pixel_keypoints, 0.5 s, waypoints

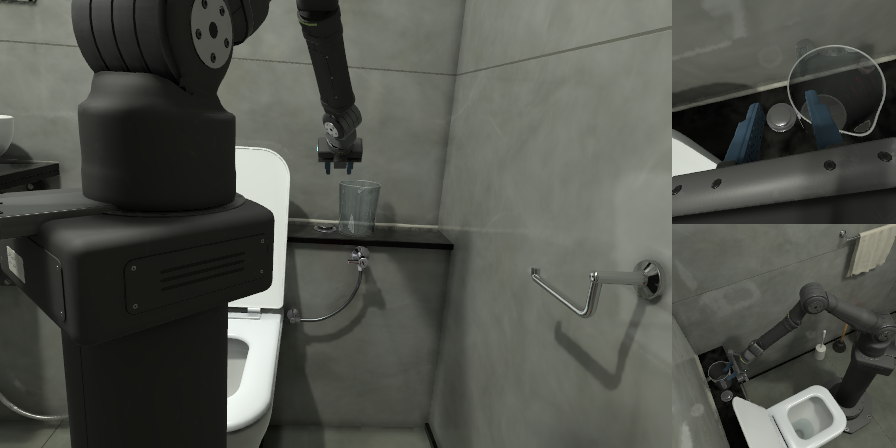R 7 -149 1243, -3 40 92, 100 0 3, 46. Camera 343, 7 -97 -24

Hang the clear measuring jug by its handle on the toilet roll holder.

R504413552492445547515445547
